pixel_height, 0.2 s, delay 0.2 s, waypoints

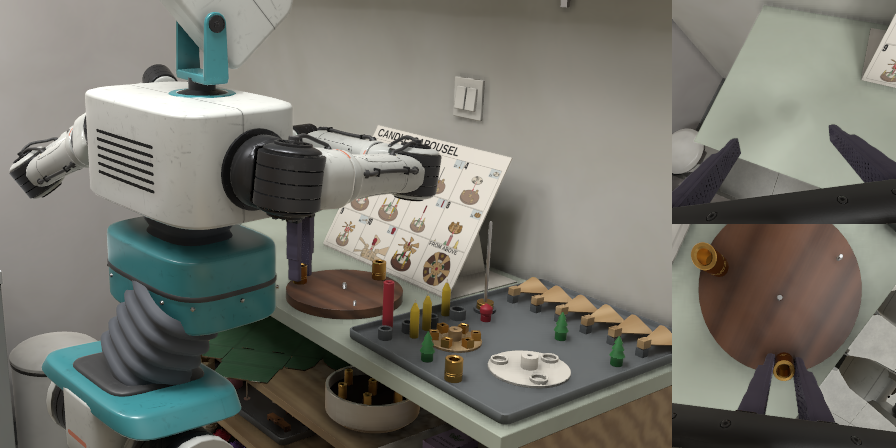R -59 577 1659, 0 100 0, -50 0 -86, 28. L -286 459 1931, 24 87 44, 88 0 -48, 128. Base. Camera 618, 1 28 96, 100 -2 0

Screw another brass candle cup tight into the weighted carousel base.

R299272039500501500510 L201178159500500500500 B500500500
